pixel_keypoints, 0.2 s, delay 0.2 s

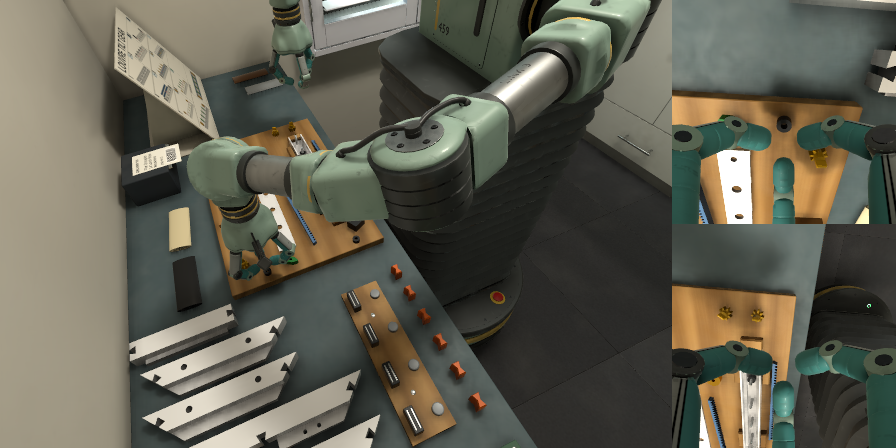R -94 -355 908, 8 64 77, 100 -1 -9, 22, tips 0 -19 132, 17 9 132, -17 9 132. L -137 73 677, 8 64 76, -56 67 -50, 24, tips 0 20 133, 17 -10 133, -17 -10 133. Base. Camera 1368, -8 -64 -77

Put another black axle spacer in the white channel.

R454217500453291500471289500t500501500i500500500m500500500 L413506520422579516438551519t500500499i501500500m499500500 B500500500
